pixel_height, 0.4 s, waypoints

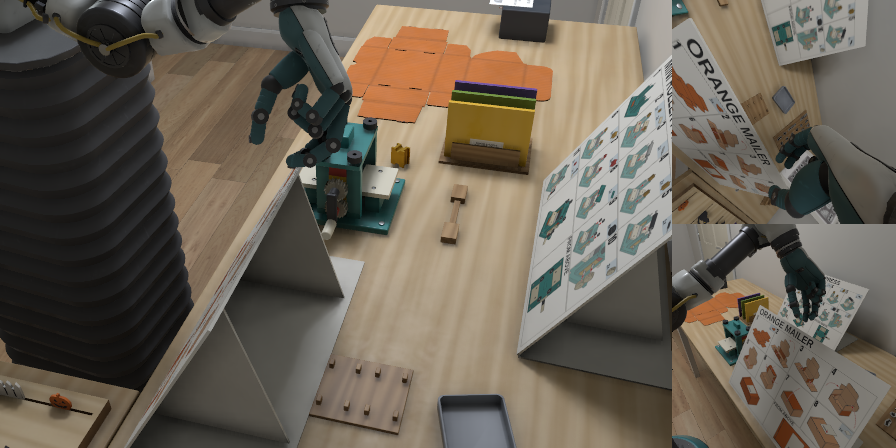R -66 400 657, -55 69 -47, 83 50 -23, 30, tips 15 24 124, 24 69 125, 6 69 125, -10 40 66, -22 39 60. Base. Camera 720, -1 61 79, 100 1 0

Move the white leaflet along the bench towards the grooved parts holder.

R287184278500500500501t500500500i500500500m500500500r500500499l500500500 B500500500
